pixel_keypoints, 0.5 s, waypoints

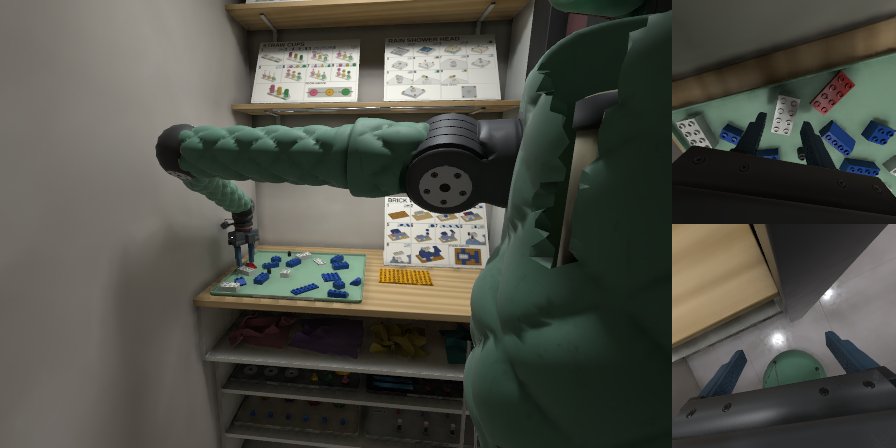R 585 264 860, 11 85 52, 95 7 -32, 110. L -343 141 1262, 0 98 22, 56 -18 81, 48. Base. Camera 472, 0 -98 -22

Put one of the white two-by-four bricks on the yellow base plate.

R736600500 L407520506416562506402569506 B500500500
